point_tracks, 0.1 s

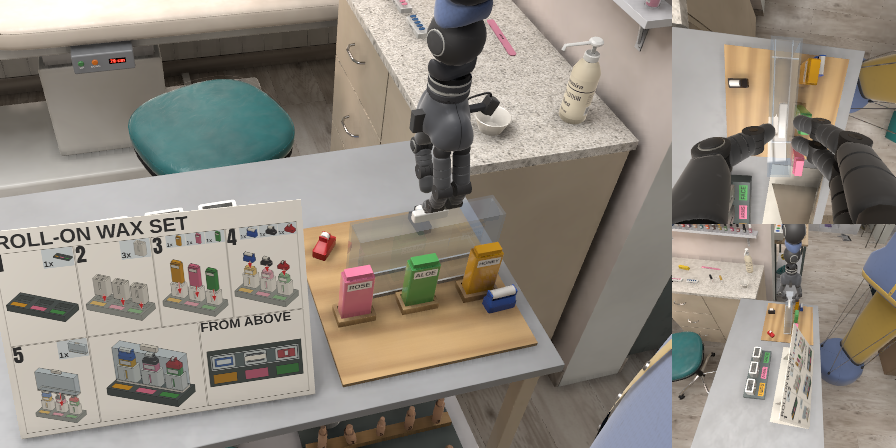R 150 -52 1149, -3 74 67, 31 65 -70, 22, tips 0 -23 176, 15 21 178, -15 21 178. Base. Camera 1831, 5 -71 -70
0: (441.7, 125.5, 1.068)
1: (426.5, 181.5, 1.164)
2: (437.4, 198.1, 1.135)
3: (0.000, -0.023, 0.176)
4: (0.015, 0.021, 0.178)
5: (-0.015, 0.021, 0.178)
base: (0.000, 0.000, 0.000)

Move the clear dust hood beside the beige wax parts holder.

0: (441.9, 128.3, 1.072)
1: (426.7, 183.8, 1.167)
2: (437.5, 200.7, 1.138)
3: (0.000, -0.023, 0.177)
